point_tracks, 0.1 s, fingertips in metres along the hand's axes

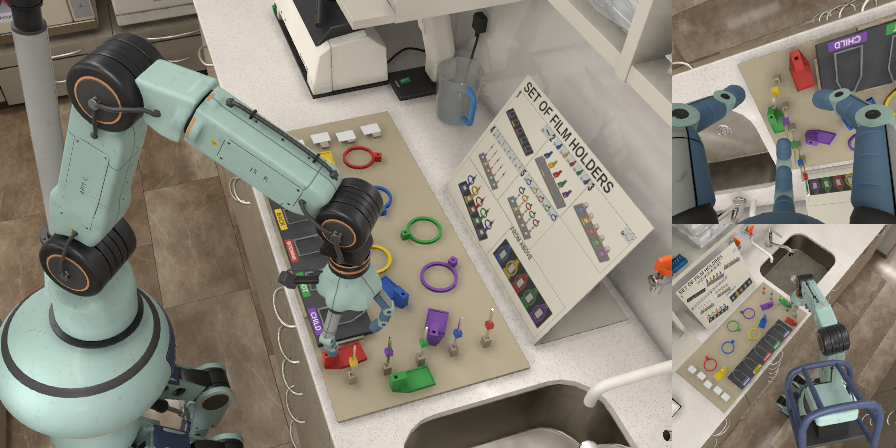R 20 159 1117, 1 68 73, 49 -64 59, 71, tips 0 -50 147, 35 20 147, -35 20 147. Base. Camera 1086, -1 -68 -74
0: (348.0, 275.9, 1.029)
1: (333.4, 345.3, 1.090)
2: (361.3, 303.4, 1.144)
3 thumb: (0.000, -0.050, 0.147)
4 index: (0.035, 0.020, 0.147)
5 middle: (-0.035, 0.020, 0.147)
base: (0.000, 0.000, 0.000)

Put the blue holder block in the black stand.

0: (363.2, 262.2, 1.059)
1: (347.7, 323.4, 1.129)
2: (375.3, 296.5, 1.165)
3 thumb: (0.000, -0.039, 0.147)
4 index: (0.024, 0.014, 0.147)
5 middle: (-0.024, 0.014, 0.147)
